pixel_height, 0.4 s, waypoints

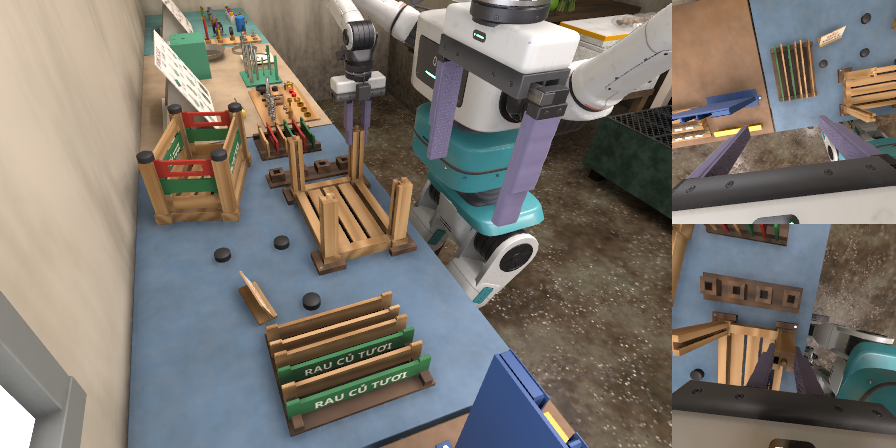R 51 514 986, 0 100 1, 94 0 34, 31. L 148 251 387, 0 100 0, -31 0 95, 128. Base. Camera 667, 0 64 77, 100 1 0

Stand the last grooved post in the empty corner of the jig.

R355137153500500500516 L467176417 B500500500
